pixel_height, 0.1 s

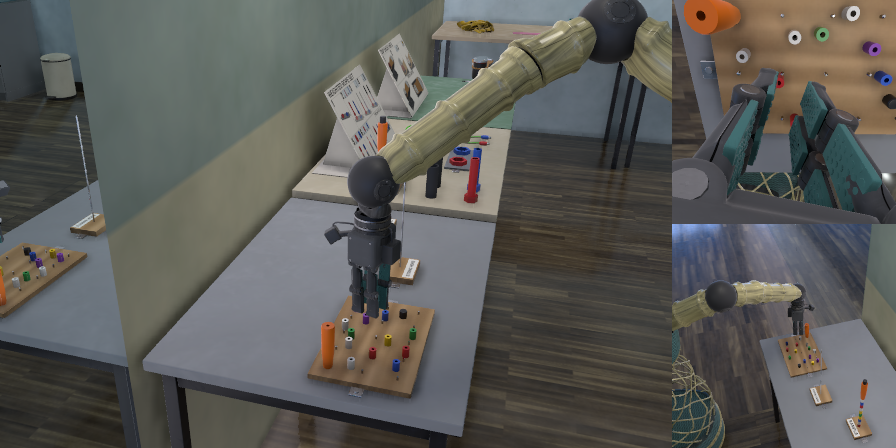R 68 626 992, 1 100 0, 54 0 84, 22. Camera 744, 0 43 90, 100 -1 0

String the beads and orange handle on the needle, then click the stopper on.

R366317084500500501500
